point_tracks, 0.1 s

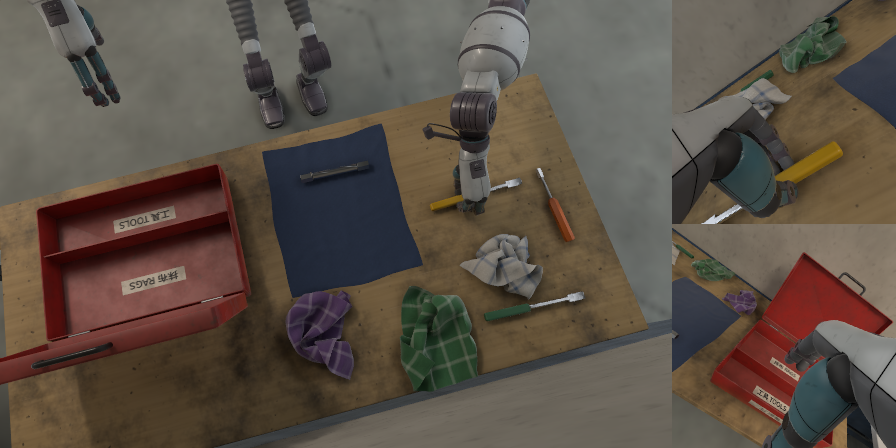R -466 -314 1003, 4 29 96, 31 91 -29, 119, tips 21 -14 152, 30 130 154, 6 130 155. L 318 -65 1263, 4 30 95, -27 -91 30, 15, tips 21 -38 153, 30 -73 154, 6 -73 154. Base. Camera 2020, -4 -29 -96
0: (69.5, 25.8, 0.888)
1: (96.2, 38.2, 1.023)
2: (108.1, 94.9, 0.983)
3: (0.021, -0.014, 0.152)
4: (0.030, 0.130, 0.154)
5: (0.006, 0.130, 0.155)
10: (471.8, 178.8, 1.149)
11: (458.8, 191.0, 1.269)
12: (463.6, 203.3, 1.258)
13: (0.021, -0.038, 0.153)
14: (0.030, -0.073, 0.154)
15: (0.006, -0.073, 0.154)
base: (0.000, 0.000, 0.000)

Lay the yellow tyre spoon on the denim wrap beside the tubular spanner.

0: (69.4, 25.9, 0.888)
1: (96.2, 38.3, 1.023)
2: (108.0, 94.9, 0.983)
10: (471.8, 178.7, 1.149)
11: (459.8, 193.5, 1.266)
12: (462.6, 200.6, 1.260)
13: (0.024, -0.057, 0.147)
14: (0.030, -0.059, 0.150)
15: (0.006, -0.067, 0.152)
